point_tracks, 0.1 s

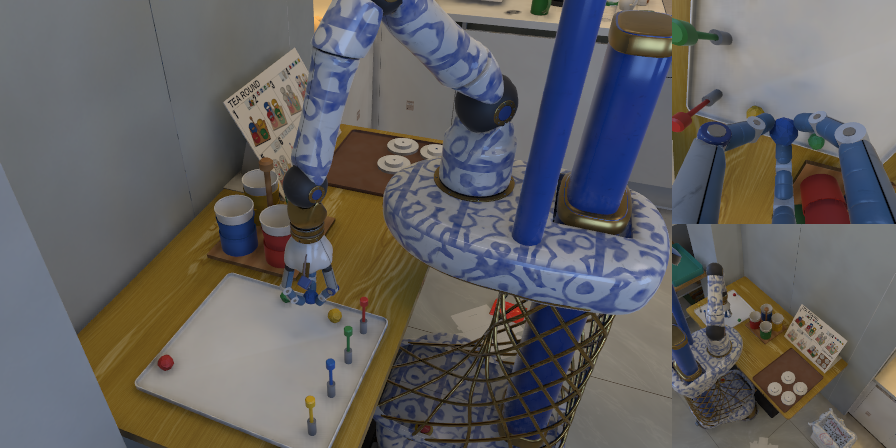R -49 137 1049, 1 80 60, -85 -31 43, 24, tips 0 -20 147, 17 10 146, -18 10 147. Base. Camera 1558, -1 -80 -60
0: (307.3, 245.7, 0.977)
1: (319.3, 298.3, 1.039)
2: (300.3, 289.8, 1.058)
3: (0.000, -0.020, 0.147)
4: (0.017, 0.010, 0.146)
5: (-0.018, 0.010, 0.147)
base: (0.000, 0.000, 0.000)

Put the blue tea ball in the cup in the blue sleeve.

0: (284.3, 229.6, 0.991)
1: (294.5, 280.5, 1.059)
2: (281.9, 275.8, 1.070)
3: (0.000, -0.015, 0.145)
4: (0.013, 0.007, 0.144)
5: (-0.013, 0.007, 0.144)
